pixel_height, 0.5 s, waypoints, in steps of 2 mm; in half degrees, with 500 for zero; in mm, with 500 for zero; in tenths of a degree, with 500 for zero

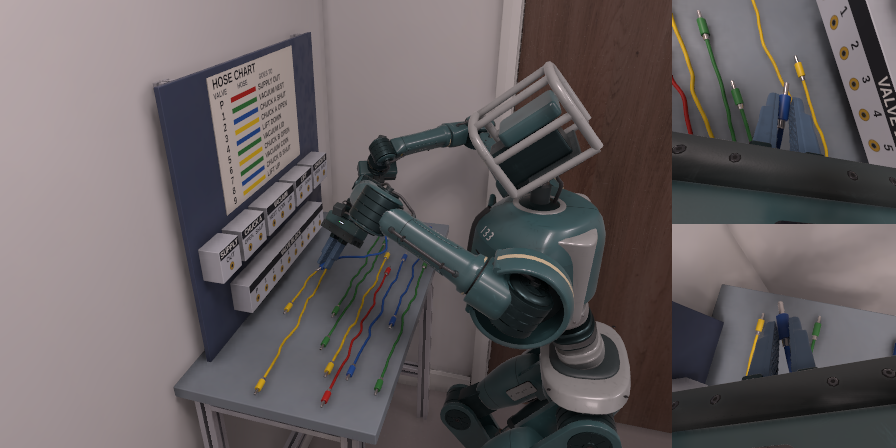R 85 638 1549, -9 74 67, 99 3 10, 13. L -58 681 1162, -53 77 -36, -66 -12 74, 13. Base. Camera 1618, -2 44 90, 100 5 0

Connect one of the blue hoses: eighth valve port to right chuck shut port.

R361165530499430504487 L328240467532560510488 B500500500
